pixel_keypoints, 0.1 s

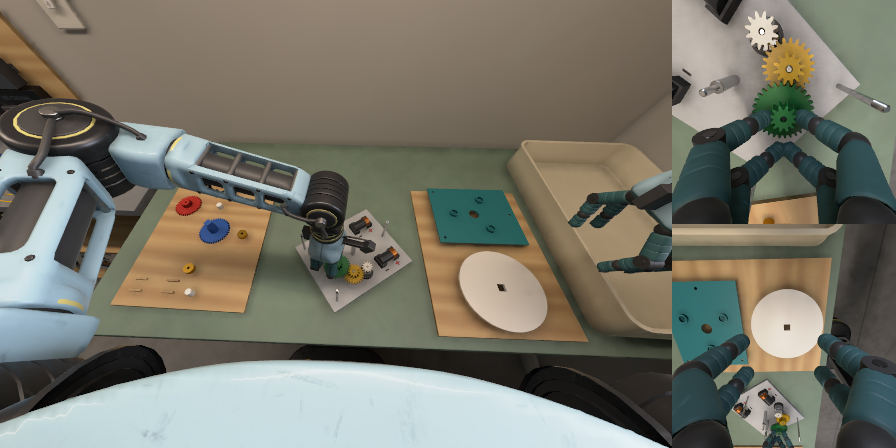R 424 29 353, 0 55 83, -4 83 -55, 64, tips 19 -40 131, 19 40 131, -19 40 131, -19 -40 131. L -17 86 521, 0 55 84, -28 80 -53, 19, tips 19 17 131, 19 -18 130, -19 -5 131, -19 5 131. Base. Camera 1350, 0 -55 -84

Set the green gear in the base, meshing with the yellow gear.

R864450499749491503784565495t500500499i500500500m500500500r500500500 L490516508490562514493547499t500485495i500523489m500524485r500476485 B500500500
